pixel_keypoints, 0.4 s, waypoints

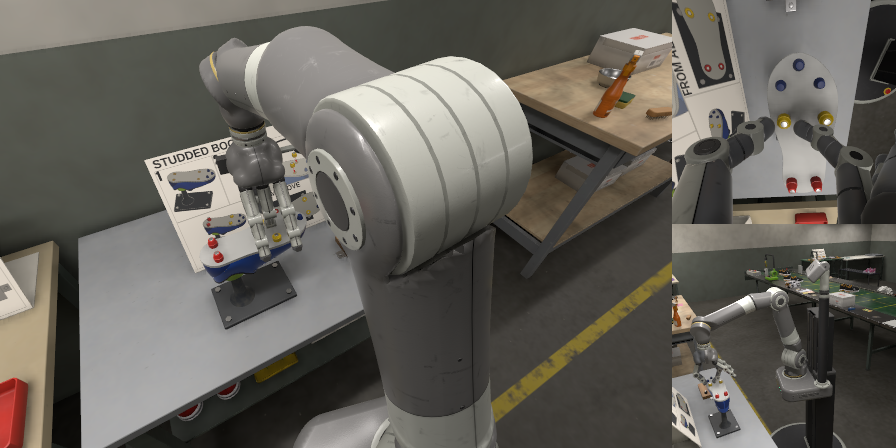R -149 -25 680, 0 70 71, 39 66 -64, 21, tips 0 -23 176, 30 122 159, 0 21 178, -30 122 159. Base. Head -14 46. Camera 693, 0 -70 -72

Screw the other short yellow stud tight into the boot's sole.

R415389462425457464429472469t500500500i500502498m500500500r500502498 B500500500
